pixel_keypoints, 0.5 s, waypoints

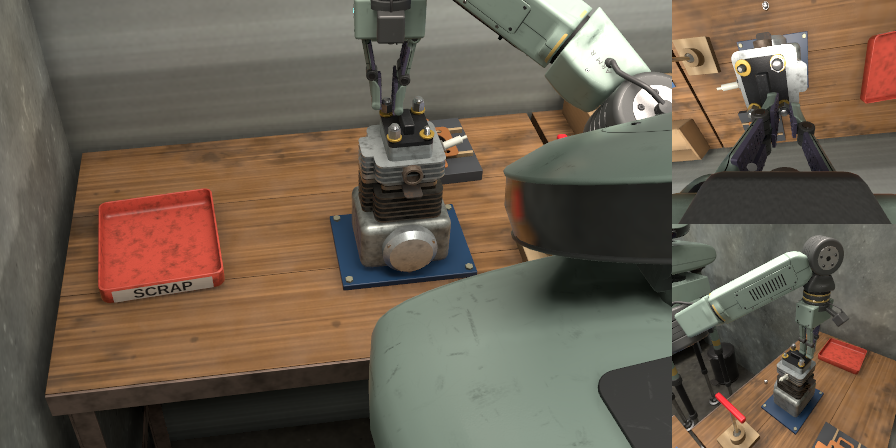R 66 -166 1090, 2 75 66, -100 1 1, 13. Base. Camera 846, -2 -75 -66

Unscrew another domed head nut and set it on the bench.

R554178501555297509547314492 B500500500
